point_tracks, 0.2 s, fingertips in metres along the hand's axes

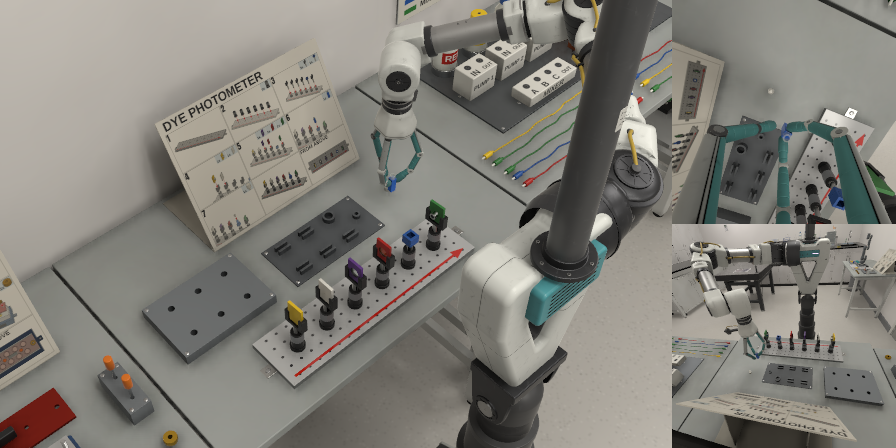R 117 -97 1834, -1 66 75, 56 63 -54, 17, tips 0 -20 199, 11 5 199, -11 5 199. Base. Camera 1406, 0 -67 -75
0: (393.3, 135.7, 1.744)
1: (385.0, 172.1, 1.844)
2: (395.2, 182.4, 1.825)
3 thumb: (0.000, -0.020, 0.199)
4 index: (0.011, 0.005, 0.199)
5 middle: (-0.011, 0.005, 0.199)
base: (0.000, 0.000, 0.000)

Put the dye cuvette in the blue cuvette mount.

0: (400.1, 149.7, 1.681)
1: (392.8, 189.1, 1.776)
2: (399.8, 195.3, 1.765)
4 index: (0.006, 0.004, 0.197)
5 middle: (-0.005, 0.004, 0.197)
